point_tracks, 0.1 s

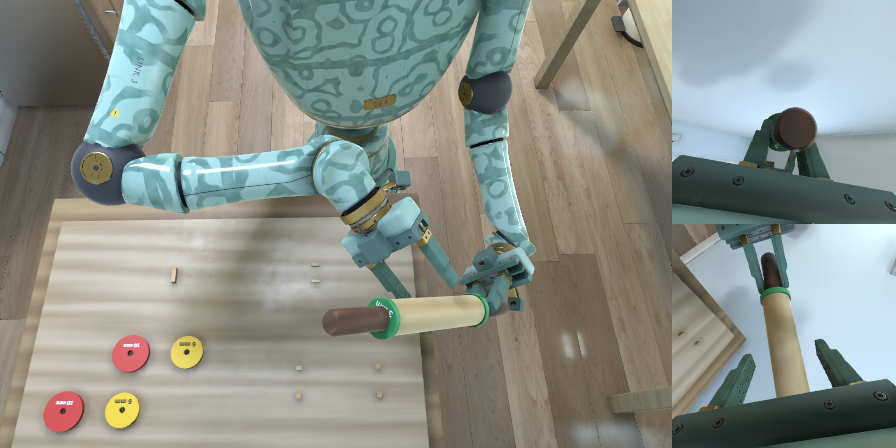R 124 87 685, 61 78 17, 66 -38 -65, 75. L 227 128 764, -48 43 -76, 66 -39 -64, 29. Base. Camera 914, 0 -40 -91
0: (372.8, 218.5, 0.665)
1: (398.8, 295.0, 0.716)
2: (451.9, 274.8, 0.654)
10: (498.4, 267.1, 0.856)
11: (494.4, 300.7, 0.748)
12: (467.4, 309.8, 0.780)
base: (0.000, 0.000, 0.000)

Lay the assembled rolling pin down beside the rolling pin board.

0: (375.0, 227.9, 0.662)
1: (401.1, 303.9, 0.713)
2: (454.6, 284.3, 0.651)
10: (497.8, 267.2, 0.855)
11: (486.3, 303.2, 0.756)
12: (475.3, 306.9, 0.769)
